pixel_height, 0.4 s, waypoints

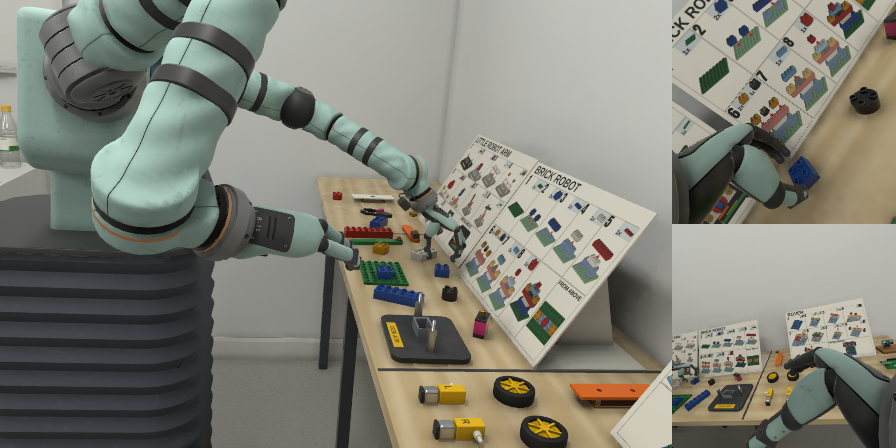R -20 198 583, 13 54 83, 99 0 -15, 81, tips 13 -10 103, 18 89 104, 3 90 105. L 263 417 1245, -1 100 0, -99 -1 12, 39, tips 13 -13 104, 18 -65 105, 4 -65 105. Base. Camera 464, 2 28 96, 100 -7 0

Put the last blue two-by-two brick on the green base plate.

R303250265t500500500 L442265022500500500499t500500500i500501500m500500499 B500500500
